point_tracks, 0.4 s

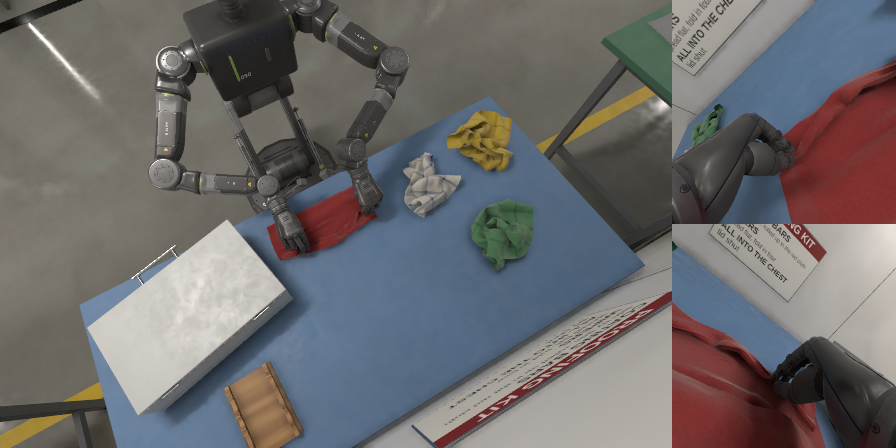R -102 75 1220, 30 76 58, 36 47 -81, 0, tips 15 38 125, 24 51 126, 7 50 127, -10 40 67, -22 39 60. L 95 -51 1257, 8 41 91, -47 -79 39, 0, tips 15 -40 126, 24 -52 126, 7 -51 127, -10 -40 66, -21 -39 60. Base. Camera 2019, -6 -38 -92
0: (289.4, 217.5, 1.151)
1: (302.3, 244.6, 1.228)
2: (304.1, 247.8, 1.212)
3: (0.015, 0.038, 0.125)
4: (0.024, 0.051, 0.126)
5: (0.007, 0.050, 0.127)
6: (-0.010, 0.040, 0.067)
7: (-0.022, 0.039, 0.060)
10: (363.4, 190.1, 1.148)
11: (362.3, 205.3, 1.261)
12: (365.3, 210.0, 1.253)
13: (0.015, -0.040, 0.126)
14: (0.024, -0.052, 0.126)
15: (0.007, -0.051, 0.127)
16: (-0.010, -0.040, 0.066)
17: (-0.021, -0.039, 0.060)
base: (0.000, 0.000, 0.000)

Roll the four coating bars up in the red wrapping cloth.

0: (288.0, 214.9, 1.142)
1: (301.1, 242.3, 1.220)
2: (302.9, 245.5, 1.203)
3: (0.017, 0.055, 0.119)
4: (0.022, 0.043, 0.123)
5: (0.005, 0.040, 0.121)
6: (-0.010, 0.040, 0.065)
7: (-0.021, 0.039, 0.058)
10: (362.9, 187.2, 1.138)
11: (361.8, 202.8, 1.251)
12: (364.9, 207.6, 1.243)
13: (0.018, -0.071, 0.113)
14: (0.020, -0.036, 0.120)
15: (0.005, -0.034, 0.118)
16: (-0.010, -0.040, 0.063)
17: (-0.021, -0.039, 0.057)
